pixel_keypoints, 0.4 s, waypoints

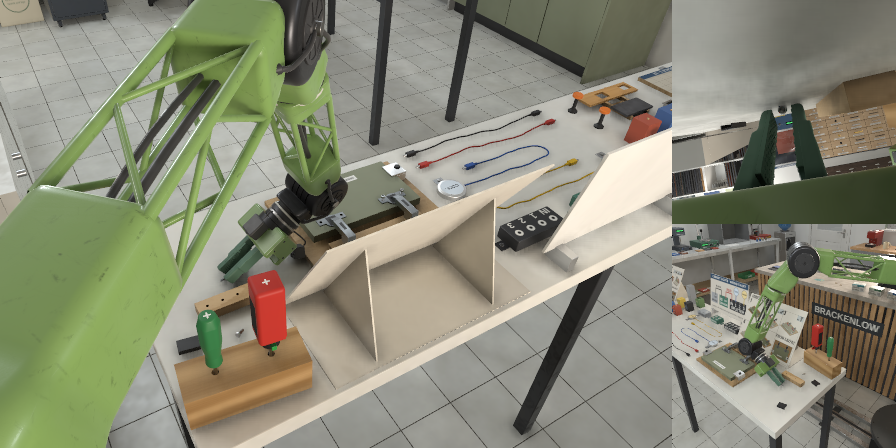R -208 97 1042, -71 70 1, 55 57 -62, 18. Base. Camera 776, 3 -75 -66

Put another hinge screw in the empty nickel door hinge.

R433510502385573497389584507 B500500500
